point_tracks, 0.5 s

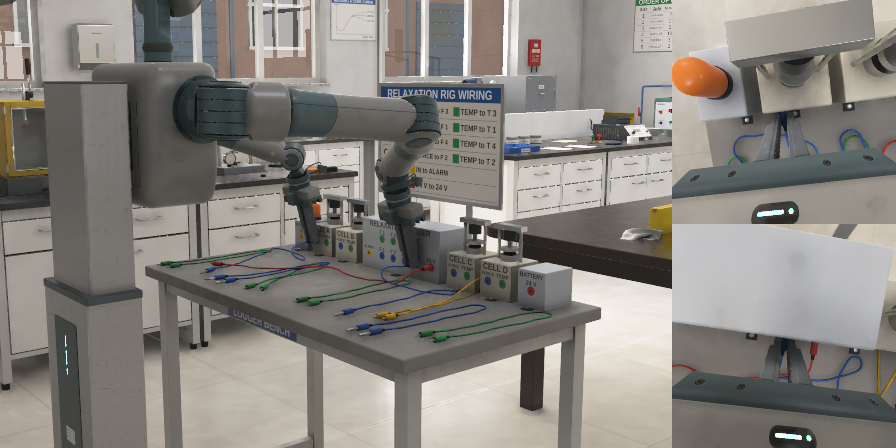R 197 99 2355, 21 92 32, 62 13 -78, 11. L -72 44 2695, 21 93 32, 62 13 -78, 13. Base. Camera 542, -1 -99 -17
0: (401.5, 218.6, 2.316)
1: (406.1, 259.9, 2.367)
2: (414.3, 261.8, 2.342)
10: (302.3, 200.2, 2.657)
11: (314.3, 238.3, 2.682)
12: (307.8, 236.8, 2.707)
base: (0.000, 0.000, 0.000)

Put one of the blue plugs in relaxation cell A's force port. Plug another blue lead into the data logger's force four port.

0: (401.2, 218.6, 2.314)
1: (404.0, 259.5, 2.371)
2: (416.0, 262.4, 2.335)
10: (302.2, 200.1, 2.656)
11: (315.2, 238.5, 2.678)
12: (306.5, 236.3, 2.711)
base: (-0.001, 0.000, 0.000)
